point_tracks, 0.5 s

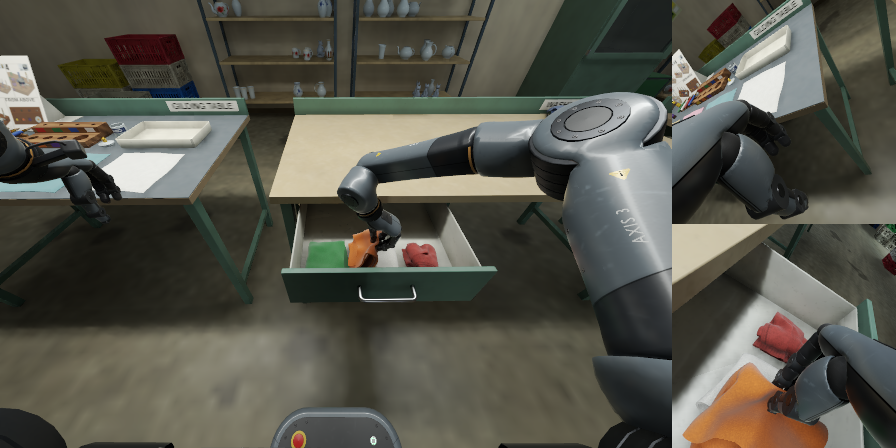R 127 46 663, -12 63 77, 99 15 4, 3, tips 17 32 125, 24 51 125, 6 53 125, -13 48 121. L -469 -38 457, -1 70 71, 44 64 -63, 54, tips 17 -11 124, 27 -82 125, 6 -82 125, -16 -82 121. Base. Head 0 45. Camera 1236, 0 -71 -71
0: (390.7, 211.5, 0.571)
1: (374.1, 238.0, 0.662)
2: (381.7, 239.1, 0.663)
3: (0.017, 0.032, 0.125)
4: (0.024, 0.051, 0.125)
5: (0.006, 0.053, 0.125)
6: (-0.013, 0.048, 0.121)
10: (53.0, 149.2, 0.371)
11: (101.2, 215.7, 0.433)
12: (108.8, 194.1, 0.480)
13: (0.017, -0.011, 0.124)
14: (0.027, -0.082, 0.125)
15: (0.006, -0.082, 0.125)
16: (-0.016, -0.082, 0.121)
base: (0.000, 0.000, 0.000)
head: (0.002, 0.787)

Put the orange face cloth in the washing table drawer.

0: (397.8, 209.9, 0.566)
1: (380.9, 236.9, 0.658)
2: (387.6, 237.9, 0.659)
3: (0.022, 0.075, 0.105)
4: (0.022, 0.027, 0.113)
5: (0.006, 0.040, 0.119)
6: (-0.012, 0.048, 0.120)
10: (52.6, 149.3, 0.371)
11: (101.0, 215.8, 0.433)
12: (108.6, 194.2, 0.480)
15: (0.006, -0.083, 0.125)
16: (-0.015, -0.082, 0.121)
